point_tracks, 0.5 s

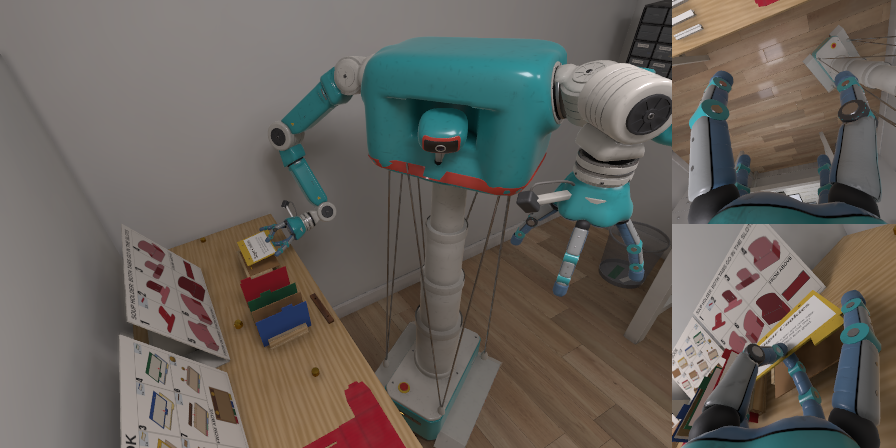R -221 57 1243, -86 46 -22, 24 75 61, 0, tips 0 -4 122, 78 0 121, 0 5 122, -79 0 120. L 329 43 524, 11 80 59, -80 -29 53, 126, tips 0 73 123, 73 0 123, 0 -73 123, -73 0 123. Base. Camera 851, -11 -80 -59
0: (300.0, 223.4, 1.270)
1: (267.0, 237.9, 1.237)
2: (269.2, 242.3, 1.249)
3: (0.000, -0.004, 0.122)
4: (0.078, 0.000, 0.121)
5: (0.000, 0.005, 0.122)
6: (-0.079, 0.000, 0.120)
10: (597.9, 179.0, 0.453)
11: (516.1, 237.7, 0.562)
12: (635.3, 272.3, 0.485)
13: (0.000, 0.073, 0.123)
14: (0.073, 0.000, 0.123)
15: (0.000, -0.073, 0.123)
16: (-0.073, 0.000, 0.123)
base: (0.000, 0.000, 0.000)

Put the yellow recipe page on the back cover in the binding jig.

0: (300.8, 227.4, 1.281)
1: (268.2, 242.0, 1.249)
2: (270.3, 246.3, 1.261)
3: (0.000, 0.020, 0.103)
4: (0.076, 0.000, 0.122)
5: (0.000, -0.029, 0.088)
6: (-0.077, 0.000, 0.121)
10: (597.8, 179.2, 0.453)
11: (516.0, 237.8, 0.562)
12: (635.3, 272.4, 0.485)
